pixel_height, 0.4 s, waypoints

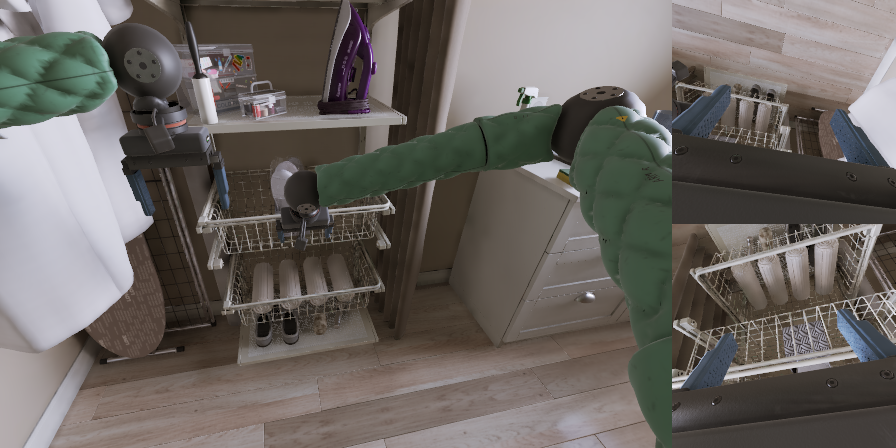R -82 450 647, -9 87 49, -98 0 -19, 110. L -250 238 435, 0 100 0, -98 0 -19, 110. Camera 608, 0 54 84, 100 0 0

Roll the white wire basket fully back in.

done
